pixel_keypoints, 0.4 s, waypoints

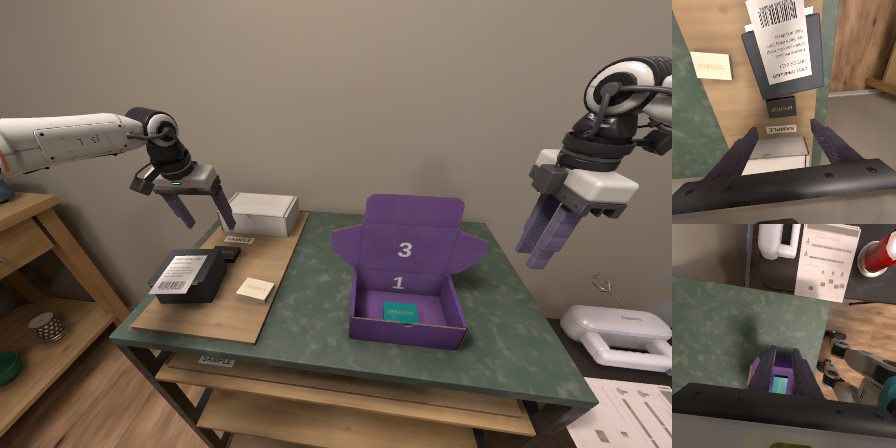R 343 53 441, 0 82 57, -12 57 -82, 30. L -320 -3 640, 2 65 76, -100 -3 5, 97. Base. Camera 1375, 0 -82 -57

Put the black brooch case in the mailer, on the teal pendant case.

R728453500 L368499605 B500500500
